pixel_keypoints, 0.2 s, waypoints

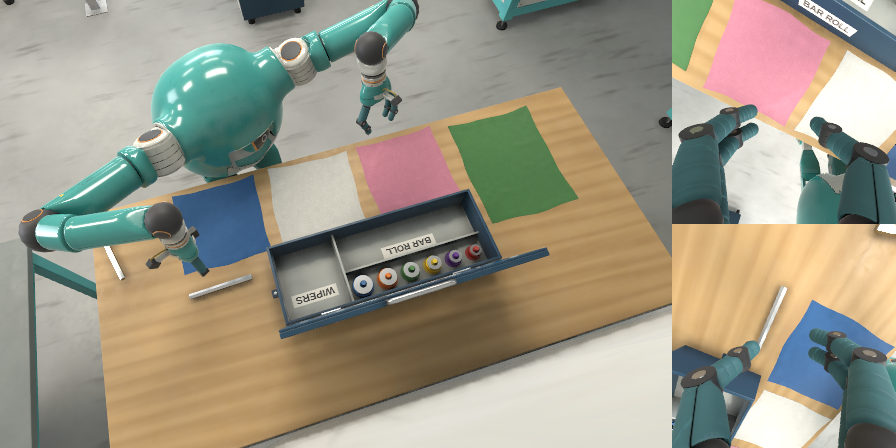R -358 95 1065, -5 44 90, -73 -63 27, 55, tips 0 -36 145, 12 36 147, -12 36 147. L 115 -279 1164, 15 50 85, -75 62 -23, 58, tips 0 38 145, 12 -37 147, -12 -37 147. Base. Camera 1180, -2 -39 -92

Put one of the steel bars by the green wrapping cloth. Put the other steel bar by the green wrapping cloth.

R343527500367571499346540501t500501500i500499500m500500500 L537296500532358501550336499t500500500i500500500m500500500 B496498480
